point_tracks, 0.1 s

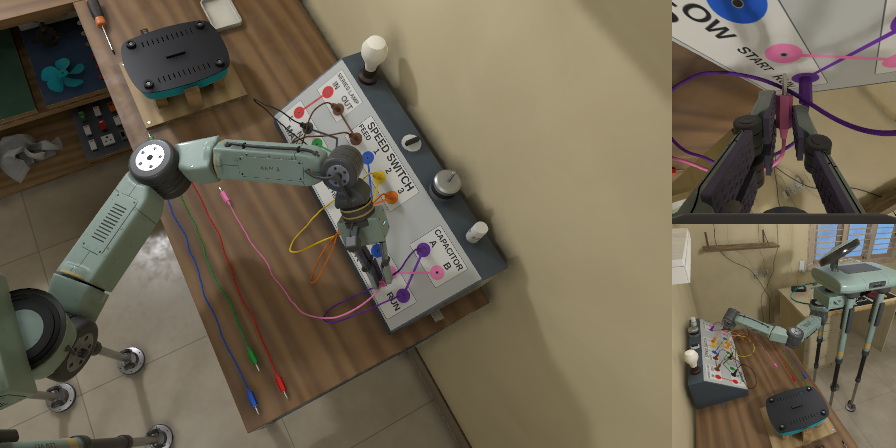R 93 106 940, 33 85 42, 90 -14 -42, 13. Base. Camera 1008, 10 -39 -91
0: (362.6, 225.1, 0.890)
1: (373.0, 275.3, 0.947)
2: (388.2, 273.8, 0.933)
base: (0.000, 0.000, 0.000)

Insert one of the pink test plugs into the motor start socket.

0: (364.2, 224.2, 0.900)
1: (375.5, 273.8, 0.956)
2: (388.2, 272.5, 0.944)
